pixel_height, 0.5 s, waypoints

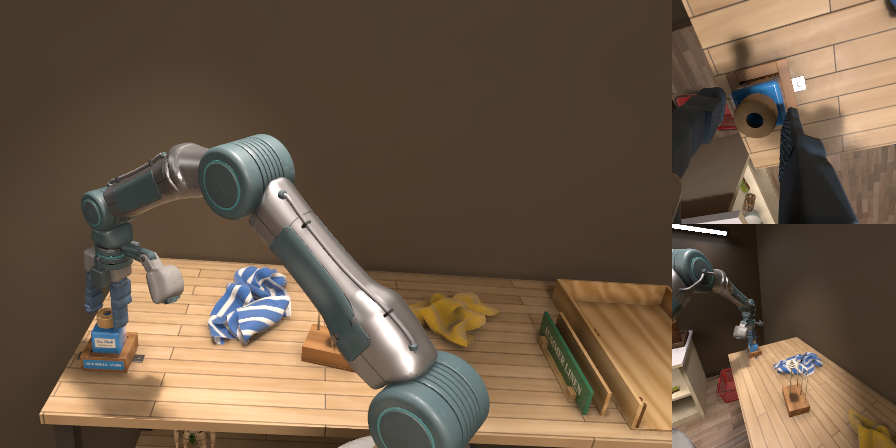R -374 745 1031, -1 100 0, 87 1 -49, 60. Base. Camera 853, 4 44 90, 100 -8 0

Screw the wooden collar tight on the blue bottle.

R121311108501382501500 B500500500
